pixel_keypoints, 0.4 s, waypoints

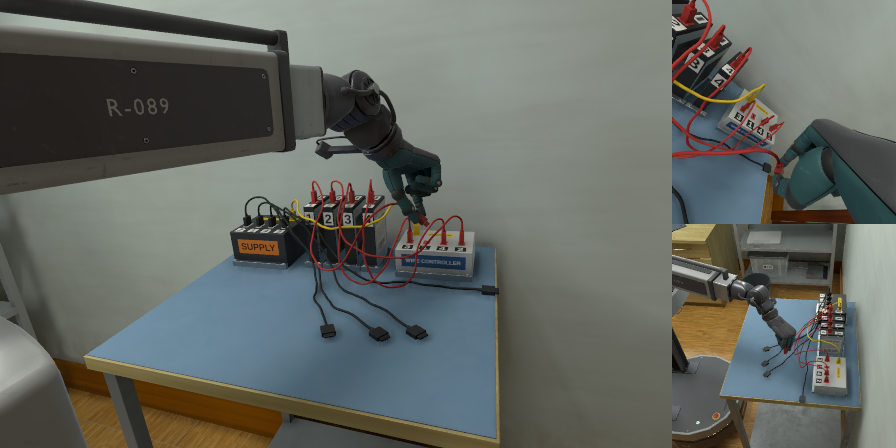R 137 -18 677, 31 93 19, 63 -35 70, 0, tips 14 37 121, 16 62 122, 7 32 70, -8 29 64, -17 31 56. Base. Camera 386, -9 -95 -31

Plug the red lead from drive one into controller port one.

R582359646582450674584446673t503517493i502483495m500500500r500500499l501500501 B500500500
